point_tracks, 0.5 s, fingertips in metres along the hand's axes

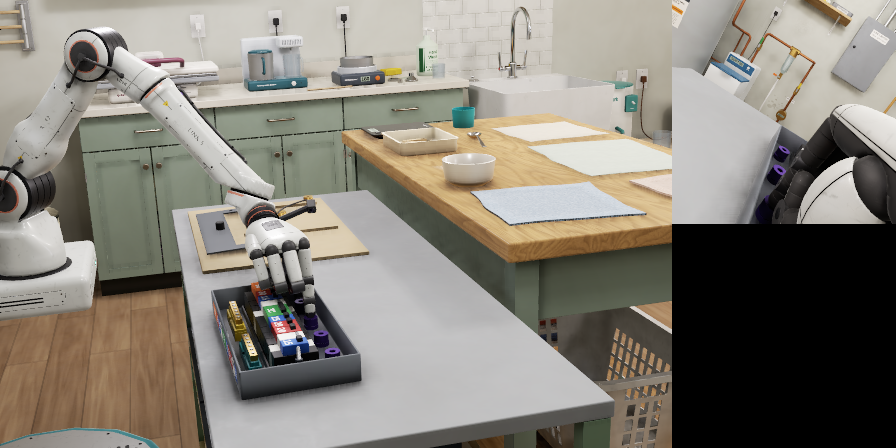R -52 152 1537, 27 95 -15, 23 -21 -95, 0, tips 30 62 114, 24 70 178, 9 62 105, -14 57 94, -32 55 85. Base. Camera 605, -5 -96 -27
0: (288.7, 243.9, 1.555)
1: (305.2, 308.0, 1.547)
2: (307.3, 306.7, 1.528)
3 thumb: (0.030, 0.062, 0.114)
4 index: (0.024, 0.070, 0.178)
5 middle: (0.009, 0.062, 0.105)
6 ring: (-0.014, 0.057, 0.094)
7 little: (-0.032, 0.055, 0.085)
base: (0.000, 0.000, 0.000)

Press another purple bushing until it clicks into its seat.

0: (286.0, 231.3, 1.572)
1: (301.8, 294.8, 1.566)
2: (304.0, 293.5, 1.547)
4 index: (0.025, 0.068, 0.177)
5 middle: (0.009, 0.061, 0.106)
7 little: (-0.031, 0.056, 0.085)
